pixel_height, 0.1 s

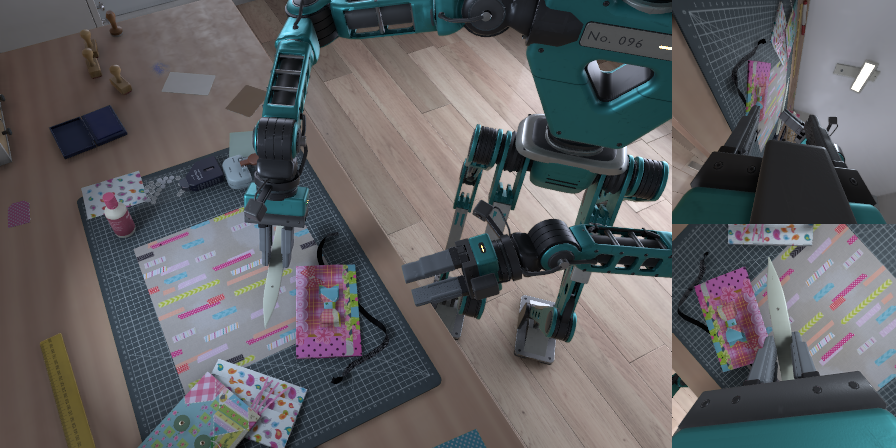R -103 797 517, -6 91 -41, -99 -2 10, 23. L 118 754 437, -94 29 -15, -30 -96 -1, 66. Camera 868, 0 81 59, 100 1 0

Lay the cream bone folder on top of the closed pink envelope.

R301270061500494500477 L415284114
